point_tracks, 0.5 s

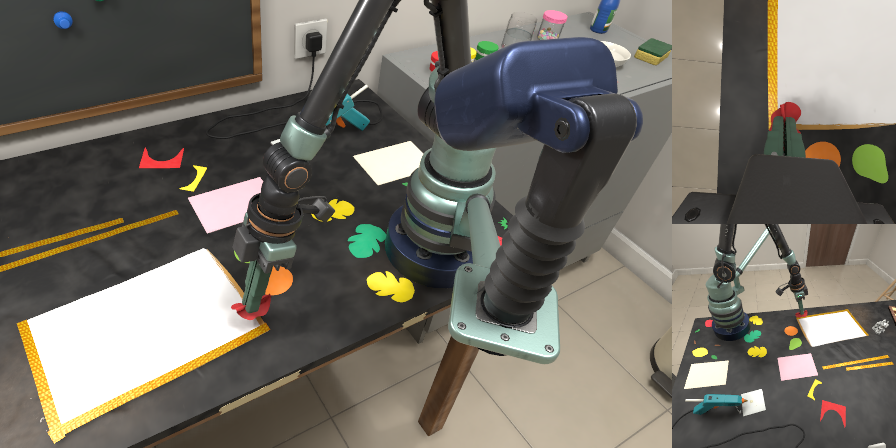R -122 112 758, -28 77 58, -50 -63 60, 2. Camera 675, 7 -72 -69
0: (267.2, 237.6, 0.689)
1: (253.4, 305.7, 0.752)
2: (247.4, 295.0, 0.765)

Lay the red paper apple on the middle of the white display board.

0: (197.8, 242.6, 0.692)
1: (169.3, 309.5, 0.741)
2: (166.4, 298.8, 0.754)
